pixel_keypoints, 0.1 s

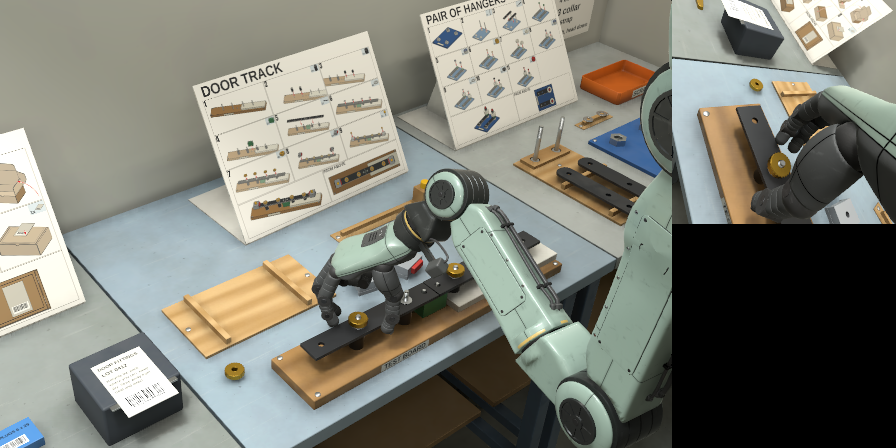R 33 141 1340, -4 82 57, -98 -14 14, 64, tips 26 9 149, 31 92 150, 8 93 149, -13 48 80. Base. Camera 1812, 4 -82 -57

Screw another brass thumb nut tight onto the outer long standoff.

R526542500544641500498630499t494511500i500500499r500500500 B500500500
